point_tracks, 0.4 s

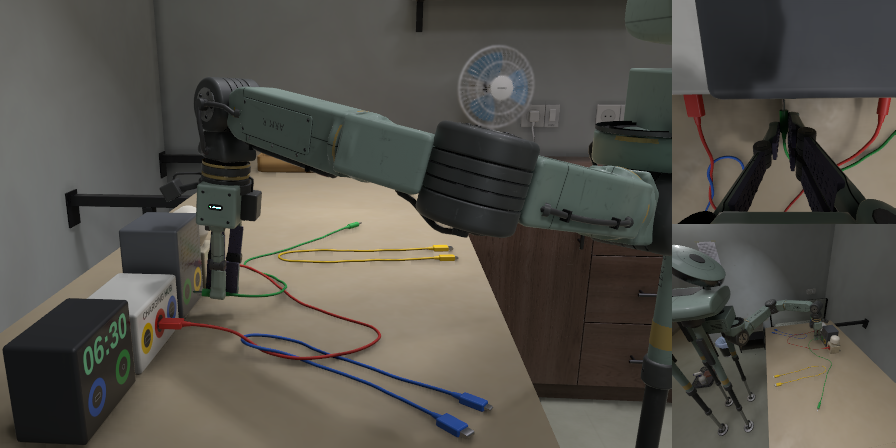R -160 83 856, -10 96 27, 10 -26 96, 10. Base. Camera 354, 0 -96 -26
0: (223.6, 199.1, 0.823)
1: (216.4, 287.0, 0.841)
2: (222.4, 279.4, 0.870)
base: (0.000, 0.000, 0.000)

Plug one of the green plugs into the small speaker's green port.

0: (212.9, 197.4, 0.824)
1: (210.9, 284.5, 0.846)
2: (215.1, 279.4, 0.866)
